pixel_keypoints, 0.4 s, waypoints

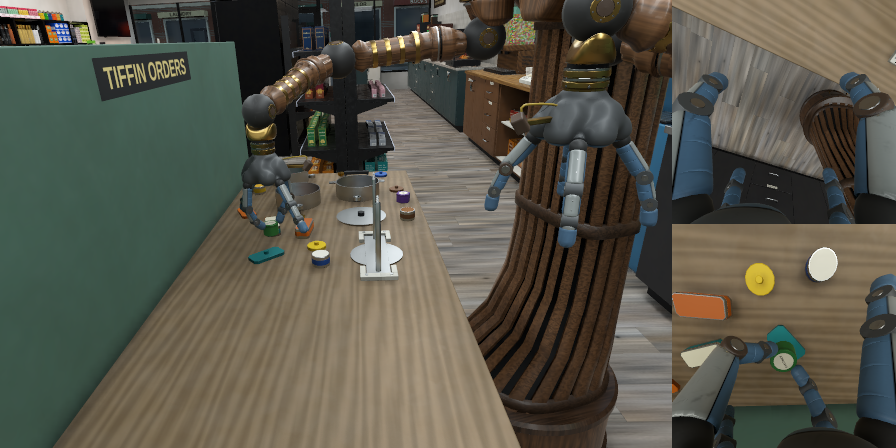R -173 -11 1196, 5 93 36, -73 28 -62, 35, tips 0 -26 179, 140 0 163, 0 29 179, -135 0 166. L 359 -25 706, 5 92 38, -91 -11 39, 195, tips 0 110 179, 110 0 179, 0 -110 179, -110 0 179. Base. Camera 537, -5 -93 -38

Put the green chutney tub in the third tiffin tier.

R436402610446459600434464613t500503499i501500499m500495498r500500500 L738360500655464499807485499 B500500500
